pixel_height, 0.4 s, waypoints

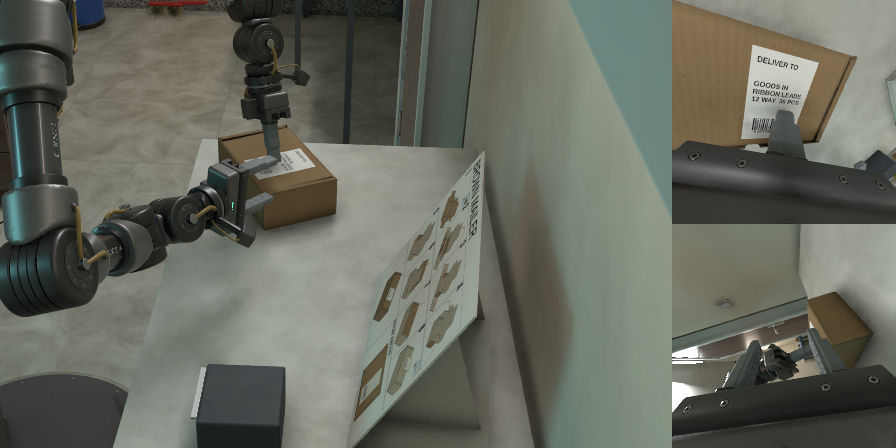R -92 854 1454, 63 10 77, -10 99 -4, 60. L -89 913 1644, 15 94 -31, 40 -34 -85, 0. Base. Camera 1010, 2 54 84, 100 -3 0

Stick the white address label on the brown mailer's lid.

R266180155500500500500 L273160088500500500500 B500500500
